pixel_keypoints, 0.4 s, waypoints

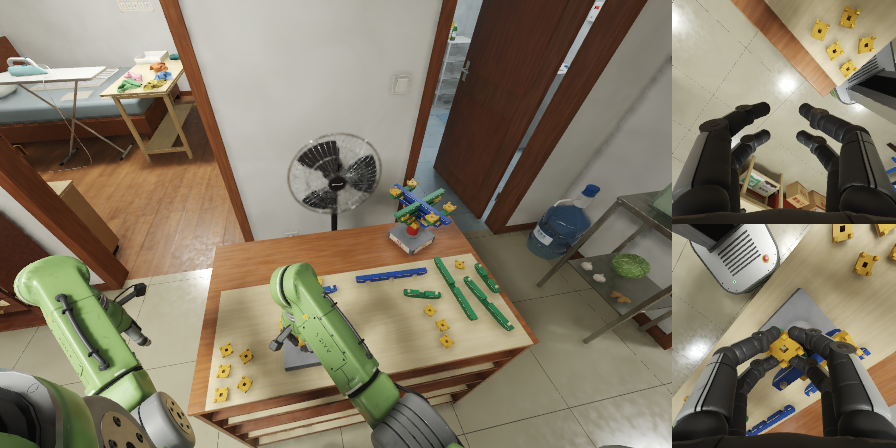R -81 298 694, -1 72 70, -83 -40 40, 7, tips 19 -11 146, 18 12 146, -18 13 147, -18 -13 146. L -473 274 626, 0 71 70, 79 43 -43, 31, tips 18 24 146, 18 -23 146, -18 -24 147, -18 24 146. Base. Head 5 45. Camera 1680, 0 -71 -70

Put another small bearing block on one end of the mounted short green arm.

R464637501473675498463665503t500499500i500501500m500501500r500499500 L267638500304685497292662502t500500500i500500500m500500500r500500500 B500500500
